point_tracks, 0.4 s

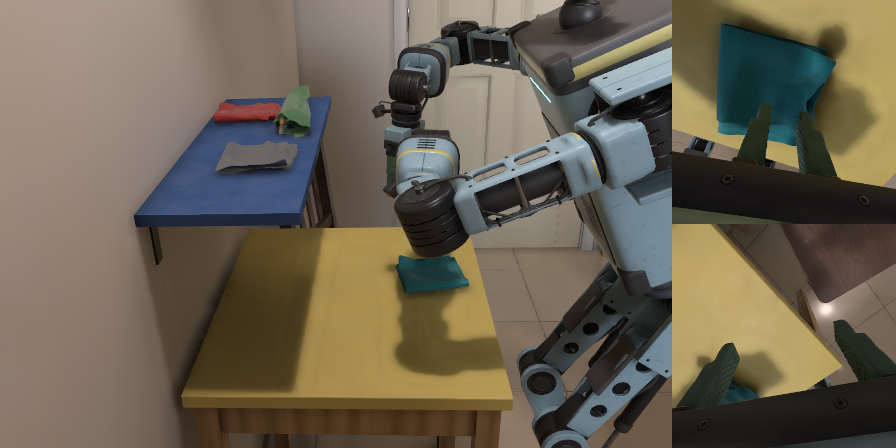R 156 -119 1544, -2 90 44, 55 -36 75, 92. L 193 38 1368, 3 90 43, -10 -42 90, 25. Base. Camera 715, -5 -90 -44
0: (404.5, 123.3, 1.491)
1: (389.7, 179.8, 1.502)
2: (412.4, 165.5, 1.586)
10: (429.1, 188.0, 1.317)
11: (425.0, 236.5, 1.388)
12: (429.8, 246.1, 1.348)
base: (0.000, 0.000, 0.000)

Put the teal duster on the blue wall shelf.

10: (434.1, 198.2, 1.288)
11: (427.3, 244.7, 1.369)
12: (434.7, 259.7, 1.311)
